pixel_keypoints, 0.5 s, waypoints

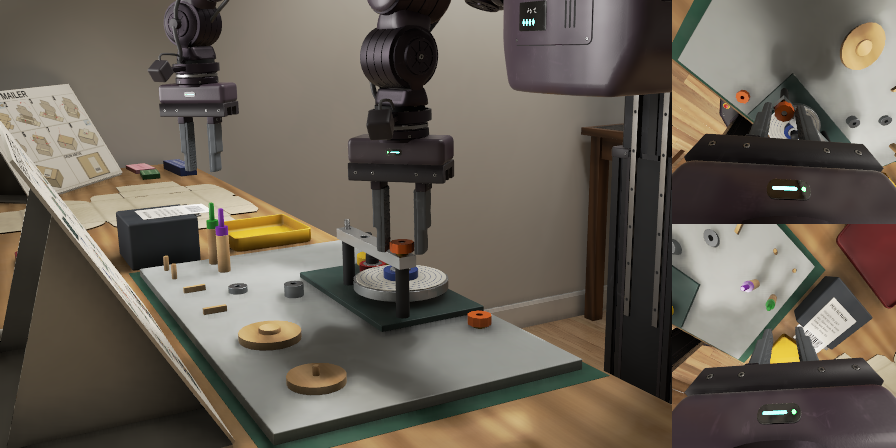R -205 -94 1230, 3 97 23, -94 -5 35, 32. L 76 20 919, 4 97 22, -92 -6 39, 34. Base. Camera 342, -3 -97 -23

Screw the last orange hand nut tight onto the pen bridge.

R361290500 L568340493543496492596499495 B500500500
